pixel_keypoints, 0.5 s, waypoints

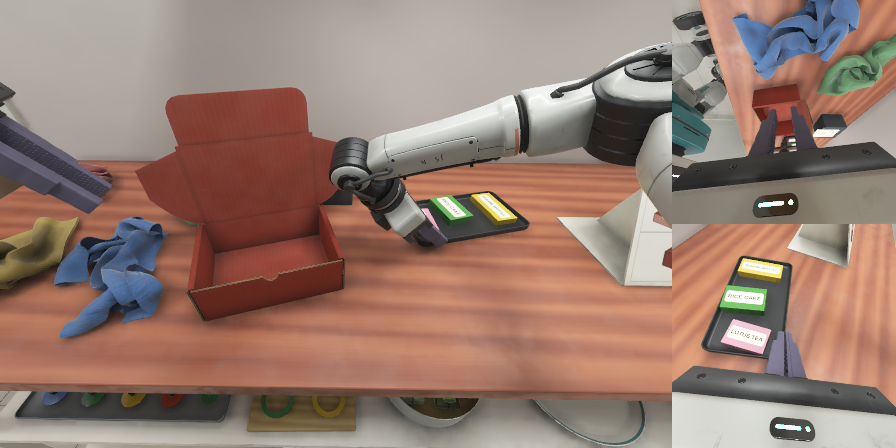R 201 28 546, 69 44 58, 22 63 -74, 2. L -323 -40 364, 52 55 65, -27 -62 74, 26. Base. Camera 395, 0 -77 -64

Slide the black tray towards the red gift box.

R563485477592517492603538466 L137348501 B500500500
